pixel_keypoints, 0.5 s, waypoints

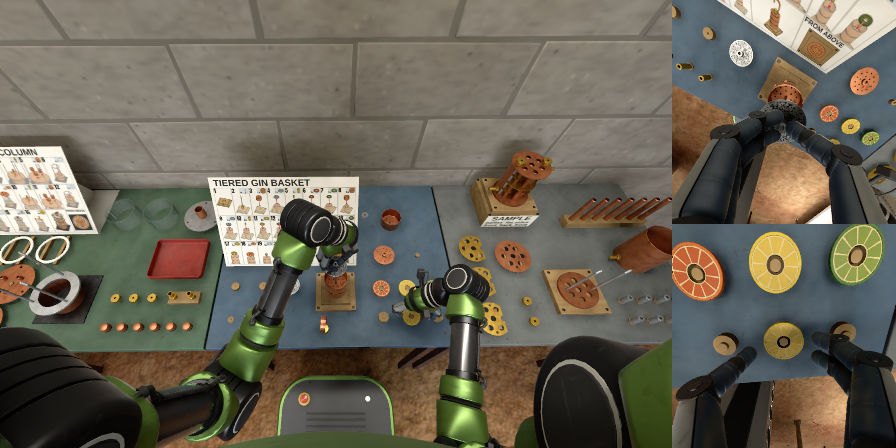R 220 253 862, 1 53 85, 100 -1 -1, 60, tips 0 -39 145, 12 38 147, -12 38 147. L 2 96 760, -4 55 83, 90 -34 27, 3, tips 0 10 144, 12 -9 146, -12 -10 146. Base. Head 0 58. Camera 912, 0 -53 -85

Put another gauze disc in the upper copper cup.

R586611500560632500591631500t500500500i500500500m500500500 L502528535503561529498564532t500497499i500502499m500504498 B500500500
